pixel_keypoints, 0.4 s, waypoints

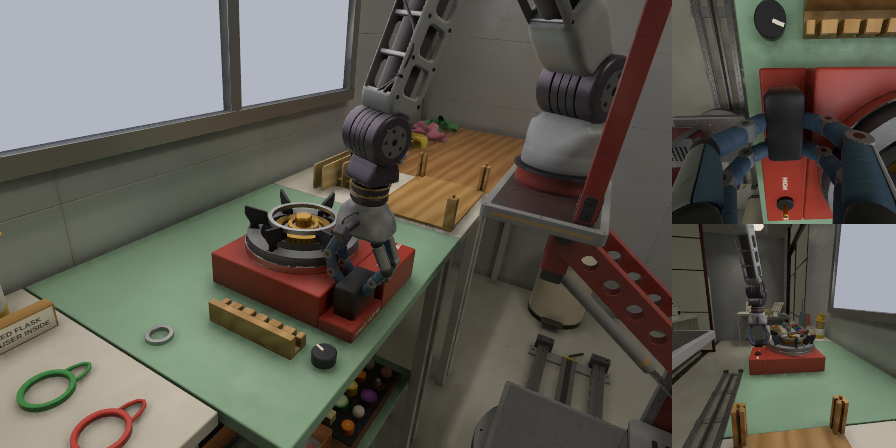R 40 93 750, -7 88 46, -86 -29 42, 33, tips 19 -24 143, 18 26 144, -18 25 145, -18 -24 145. Base. Camera 486, 6 -90 -43

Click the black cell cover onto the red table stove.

R529485495532584500512573492t500512495i500481492m500481492r500519492
